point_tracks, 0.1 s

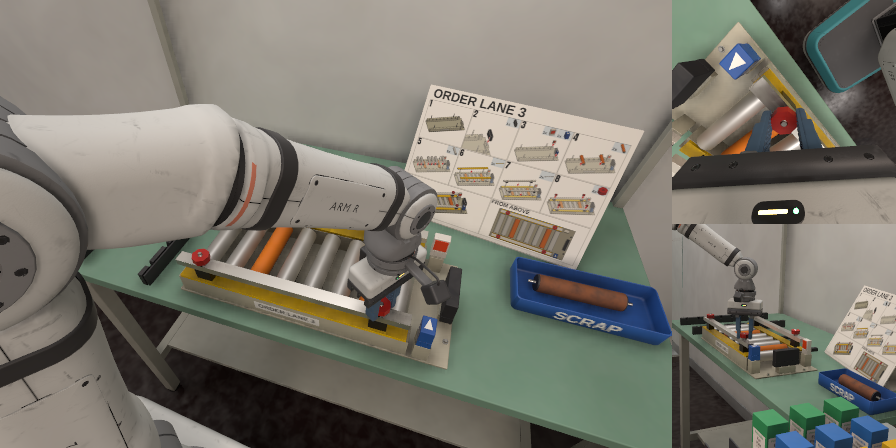R 73 133 590, -1 71 71, -79 43 -44, 29. Base. Camera 616, 1 -71 -71
0: (388.4, 257.5, 0.505)
1: (390.8, 297.0, 0.601)
2: (368.7, 312.7, 0.579)
base: (0.000, 0.000, 0.000)

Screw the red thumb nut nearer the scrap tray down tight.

0: (388.3, 257.5, 0.505)
1: (385.9, 303.9, 0.591)
2: (373.9, 305.6, 0.589)
